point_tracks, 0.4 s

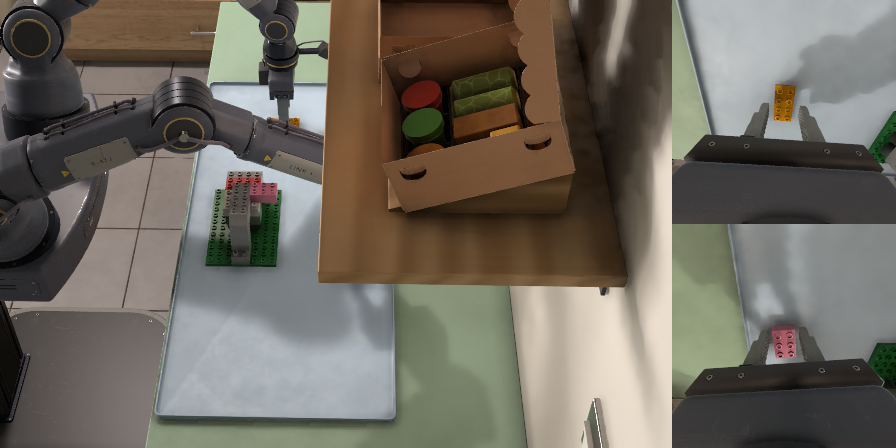R 44 77 1892, 1 69 72, -100 7 -5, 42. L -105 -229 2160, 1 69 72, 0 72 -69, 42. Base. Camera 1449, -1 -69 -72
0: (360.8, 219.5, 1.806)
1: (377.7, 265.3, 1.894)
2: (342.5, 267.7, 1.891)
10: (280.6, 62.0, 2.073)
11: (282.7, 119.7, 2.139)
12: (283.7, 99.6, 2.182)
base: (0.000, 0.000, 0.000)

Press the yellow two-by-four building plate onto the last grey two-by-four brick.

0: (360.9, 219.6, 1.807)
1: (365.7, 266.2, 1.894)
2: (354.5, 266.9, 1.893)
